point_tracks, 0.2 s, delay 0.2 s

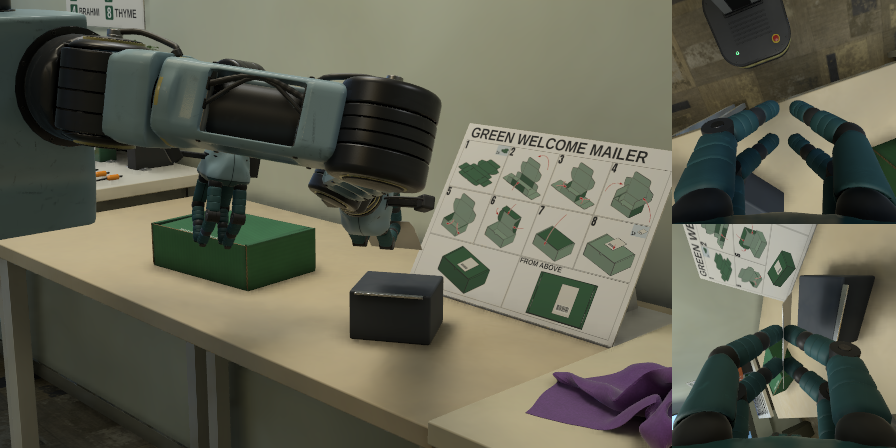R 63 -2 1450, 24 25 94, -12 97 -23, 0, tips 19 -8 130, 19 6 130, -19 5 131, -19 -8 131. L -176 17 1525, -18 97 15, -37 -20 91, 8, tips 19 12 131, 19 -12 131, -19 -12 131, -19 12 131. Base. Camera 524, -1 -97 -23
0: (361.6, 197.1, 1.338)
1: (381.4, 214.2, 1.452)
2: (379.9, 228.3, 1.448)
3: (0.019, -0.008, 0.130)
4: (0.019, 0.006, 0.130)
5: (-0.019, 0.005, 0.131)
6: (-0.019, -0.008, 0.131)
10: (226.2, 152.8, 1.508)
11: (210.1, 232.5, 1.538)
12: (215.3, 236.7, 1.513)
13: (0.019, 0.012, 0.131)
14: (0.019, -0.012, 0.131)
15: (-0.019, -0.012, 0.131)
16: (-0.019, 0.012, 0.131)
base: (0.000, 0.000, 0.000)

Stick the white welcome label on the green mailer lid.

0: (361.7, 195.2, 1.338)
1: (381.3, 212.9, 1.452)
2: (379.7, 226.9, 1.448)
3: (0.019, -0.005, 0.130)
4: (0.019, 0.004, 0.129)
5: (-0.019, 0.002, 0.130)
6: (-0.019, -0.004, 0.129)
10: (226.4, 152.5, 1.509)
11: (210.7, 232.2, 1.540)
12: (215.8, 236.4, 1.514)
13: (0.019, 0.013, 0.131)
